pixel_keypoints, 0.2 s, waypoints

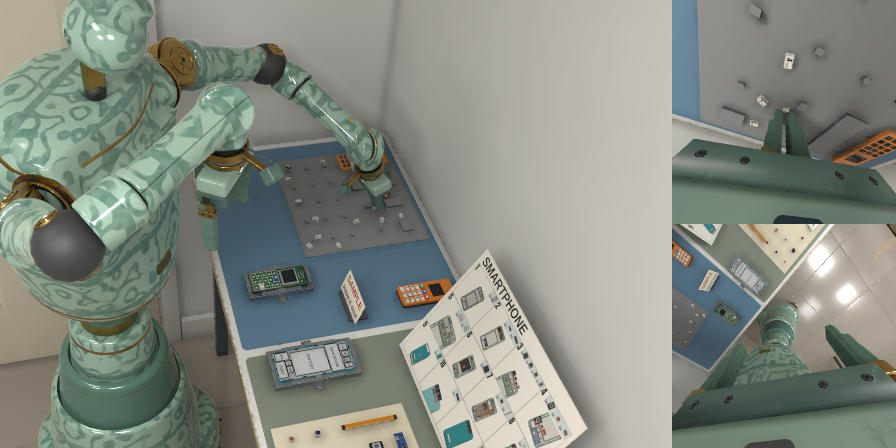R -173 -10 1375, -8 72 69, -31 64 -70, 110. L 101 -51 2135, 18 60 78, -50 -63 60, 7. Base. Camera 1465, 7 -72 -69

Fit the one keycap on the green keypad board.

R390402500 L525417488531461487535472486 B500500500
